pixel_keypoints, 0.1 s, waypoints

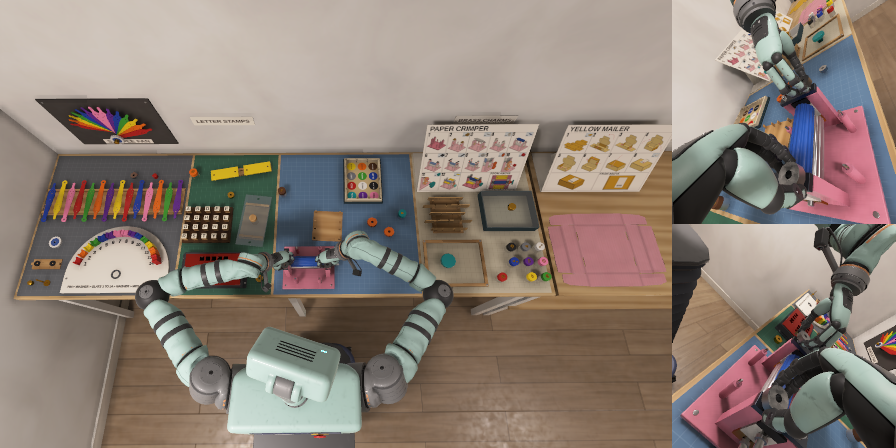R -29 142 1316, -1 38 93, -100 -2 -1, 18, tips 13 24 104, 21 56 105, 5 54 105. L -182 145 1315, 1 39 92, -76 60 -24, 20, tips 14 -24 104, 20 -57 105, 5 -56 105. Base. Camera 1420, 0 -37 -93

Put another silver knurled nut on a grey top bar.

R491543501494560499487556502t502519493i497487496m499493497 L443544501445561504452558498t500482494i498510497m499508497 B500500500
